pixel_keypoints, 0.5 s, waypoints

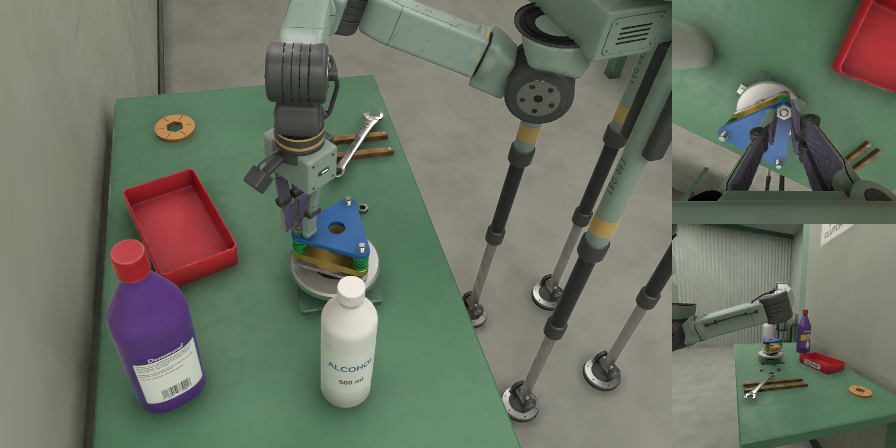R -48 -6 926, -2 68 73, -72 -52 46, 17. Base. Camera 816, 2 -68 -73

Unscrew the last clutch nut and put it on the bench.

R459394499472487512450494486 B500500500
